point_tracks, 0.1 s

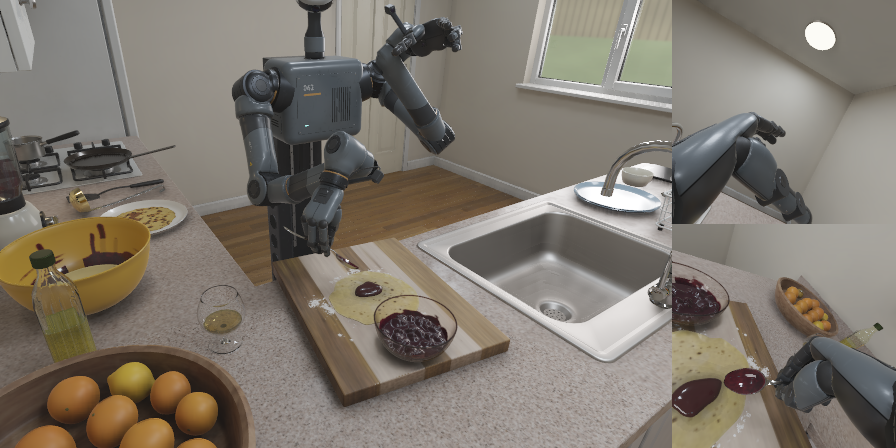R -23 55 944, -1 89 45, -51 38 -77, 0, tips 16 43 122, 24 52 124, 6 51 123, -14 42 56. L 181 -381 890, -39 58 -71, -83 12 55, 96, tips 17 13 122, 29 -106 124, 6 -107 125, -18 -107 121. Camera 602, 1 -90 -45
0: (324.4, 197.8, 0.890)
1: (326.8, 245.8, 0.952)
2: (322.0, 249.6, 0.936)
3: (0.016, 0.043, 0.122)
4: (0.024, 0.052, 0.124)
5: (0.006, 0.051, 0.123)
6: (-0.014, 0.042, 0.056)
10: (434.7, 25.8, 0.975)
11: (396.6, 50.0, 0.922)
12: (448.8, 30.4, 0.858)
13: (0.017, 0.013, 0.122)
14: (0.029, -0.106, 0.124)
15: (0.006, -0.107, 0.125)
16: (-0.018, -0.107, 0.121)

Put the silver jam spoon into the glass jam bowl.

0: (324.4, 197.8, 0.891)
1: (326.8, 245.8, 0.952)
2: (322.1, 249.6, 0.936)
3: (0.018, 0.052, 0.119)
4: (0.023, 0.046, 0.122)
5: (0.006, 0.047, 0.122)
6: (-0.013, 0.042, 0.056)
10: (434.6, 25.8, 0.975)
11: (396.5, 49.9, 0.922)
12: (448.7, 30.3, 0.858)
